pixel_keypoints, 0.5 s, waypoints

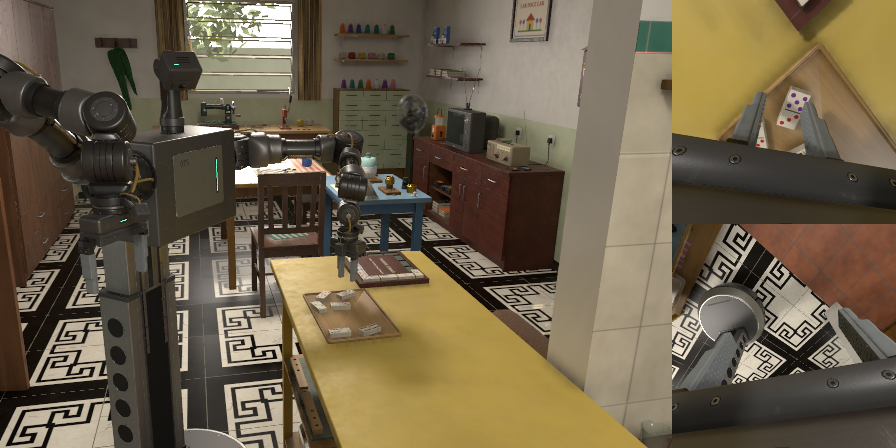R -395 93 1063, -2 96 28, -41 24 -88, 110. L 35 163 1860, -2 96 28, 75 20 -63, 38. Base. Camera 734, 2 -96 -28

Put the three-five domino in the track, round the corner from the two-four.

R277480501 L510531486515590485503582488 B500500499
